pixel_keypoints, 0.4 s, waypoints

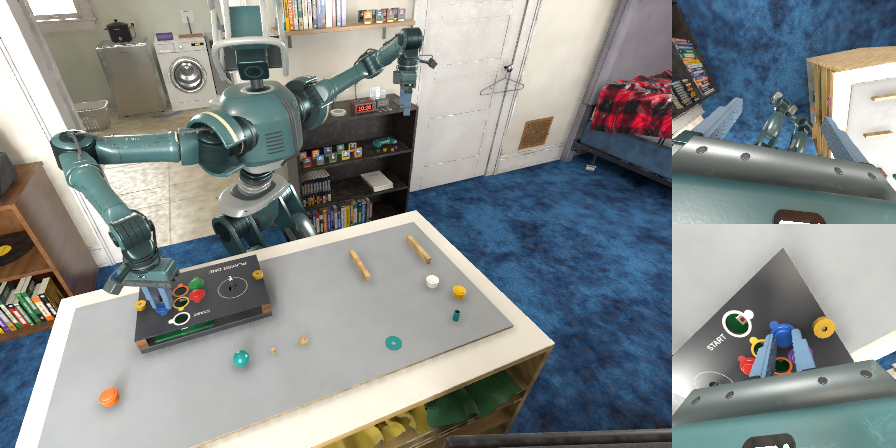R -410 185 850, 3 81 58, -100 -2 8, 23. L 236 -407 1244, 2 81 58, -3 58 -81, 110. Base. Camera 1573, -2 -81 -58

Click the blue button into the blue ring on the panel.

R310559499337617499316615500 L570268500 B500500500
